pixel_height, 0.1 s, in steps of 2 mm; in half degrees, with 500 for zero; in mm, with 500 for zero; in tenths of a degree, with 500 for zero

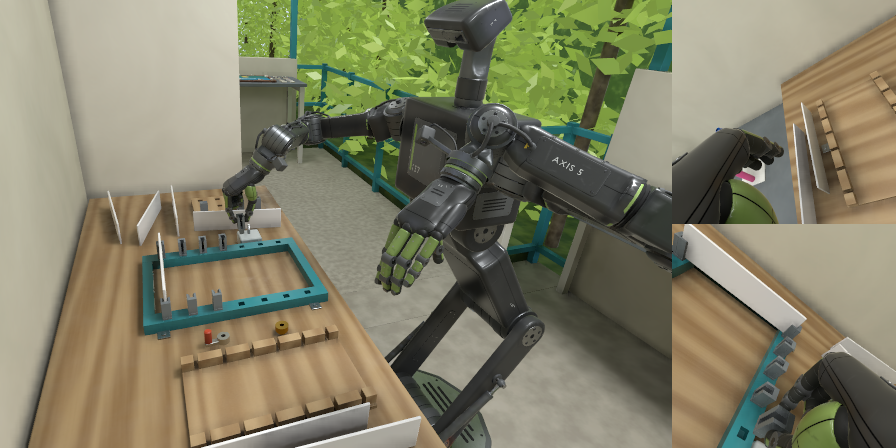R -217 487 1017, 1 100 2, -94 2 -35, 5, tips 15 33 125, 15 61 126, 7 44 64, -10 42 58, -22 41 52. L 135 327 550, 1 100 0, 80 -1 61, 96, tips 15 12 123, 21 -106 124, 4 -106 125, -13 -107 122, -28 -104 102. Base. Camera 1434, 3 43 90, 100 -7 0

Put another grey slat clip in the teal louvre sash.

R240223465500498500495t501508498i501493498m500500501r500500500l501500500 L411266553 B500500500
